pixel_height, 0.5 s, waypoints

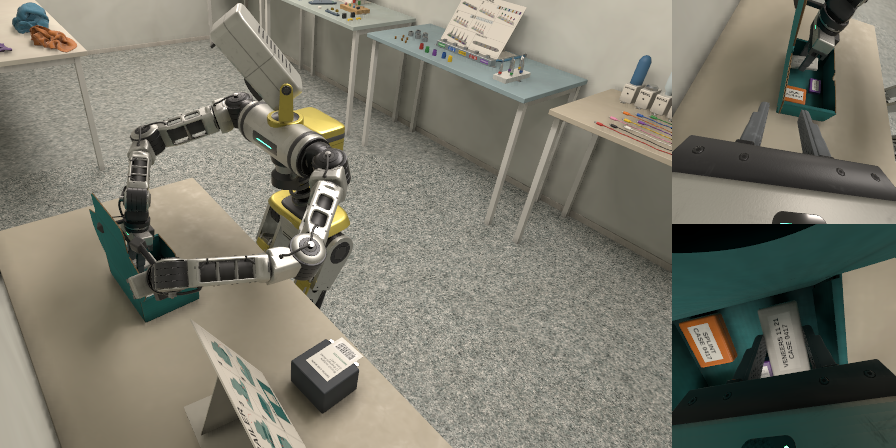R -503 979 1112, -14 99 -10, -64 -1 77, 49. L -377 821 873, -49 65 59, 77 0 64, 40. Base. Camera 1030, 4 58 81, 100 -7 0

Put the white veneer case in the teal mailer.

R136272018500500500511 L147280210500500500500
